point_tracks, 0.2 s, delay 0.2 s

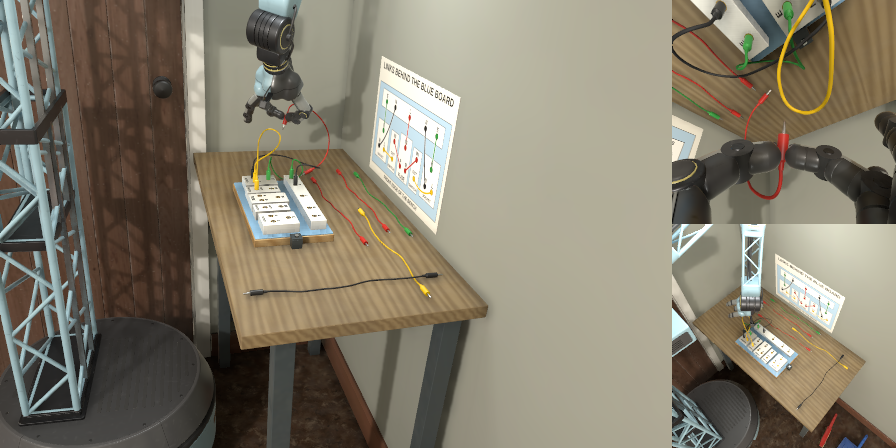R -133 -277 1481, 4 53 85, -93 -29 22, 3, tips 0 -15 158, 30 94 176, 0 11 160, -30 98 175. Camera 616, 8 -89 -44
0: (278.4, 83.1, 1.379)
1: (288.1, 118.1, 1.479)
2: (280.1, 115.9, 1.484)
3: (0.000, -0.015, 0.158)
4: (0.030, 0.094, 0.176)
5: (0.000, 0.011, 0.160)
6: (-0.030, 0.098, 0.175)

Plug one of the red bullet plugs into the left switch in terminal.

0: (286.4, 107.9, 1.326)
1: (286.4, 132.9, 1.439)
2: (278.4, 132.5, 1.435)
3: (0.000, 0.000, 0.149)
5: (0.000, -0.012, 0.144)
6: (-0.030, 0.099, 0.175)
